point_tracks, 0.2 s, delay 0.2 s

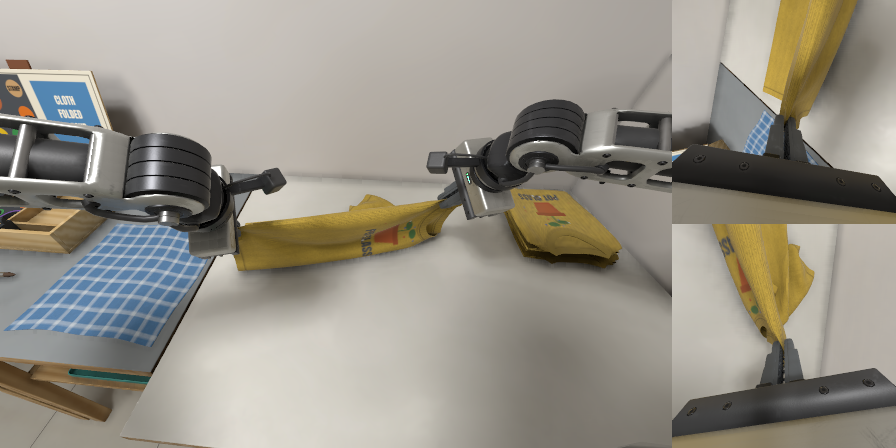R 206 -45 492, -11 24 96, -18 -96 22, 4. L -170 8 435, -12 24 96, 17 96 -22, 4. Base. Head -12 43. Camera 1229, 0 -73 -68
0: (488.7, 171.5, 0.376)
1: (447.2, 205.2, 0.489)
2: (443.7, 193.1, 0.495)
10: (206.0, 206.0, 0.320)
11: (232.3, 235.0, 0.433)
12: (231.1, 221.1, 0.438)
base: (0.000, 0.000, 0.000)
head: (-0.210, 0.749)

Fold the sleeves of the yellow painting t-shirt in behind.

0: (492.6, 207.8, 0.379)
1: (453.0, 239.6, 0.487)
2: (448.7, 227.3, 0.495)
10: (213.0, 247.5, 0.323)
11: (237.3, 273.7, 0.431)
12: (236.4, 259.2, 0.439)
